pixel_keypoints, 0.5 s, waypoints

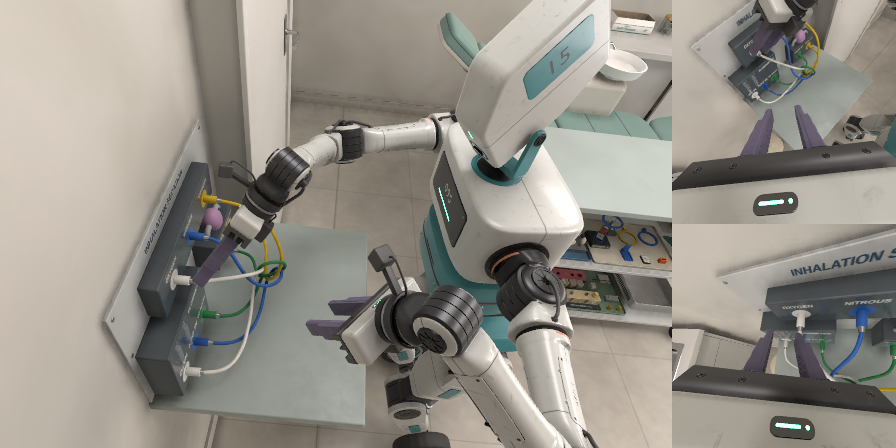R -247 92 838, -63 72 28, 1 -36 93, 39. L -16 149 707, -54 16 83, 68 -50 54, 40. Base. Camera 996, 10 -67 -74

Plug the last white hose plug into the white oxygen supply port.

R425521424382606425390581430 L535639500 B500500500
